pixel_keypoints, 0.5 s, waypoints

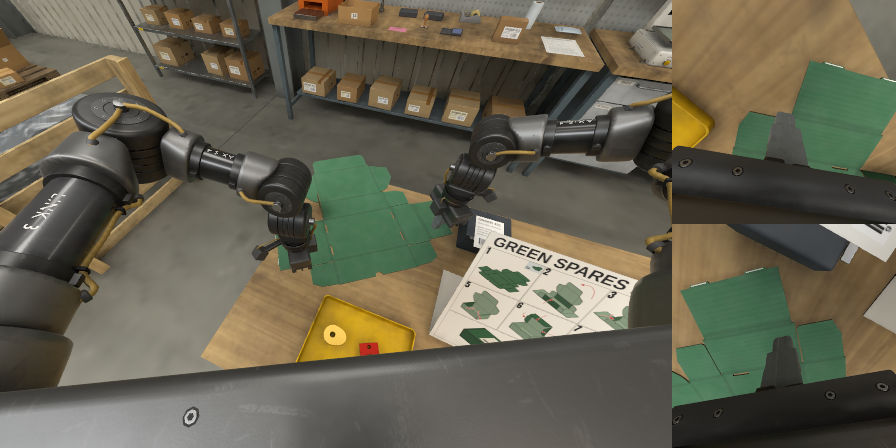R 294 1 689, -2 54 84, 24 82 -52, 0. L -92 107 639, -1 56 83, -24 -80 54, 0. Base. Head -5 55. Camera 637, 0 -57 -82

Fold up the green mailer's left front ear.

R621486511603518507606526506 L460537497465561500466576493 B500500500
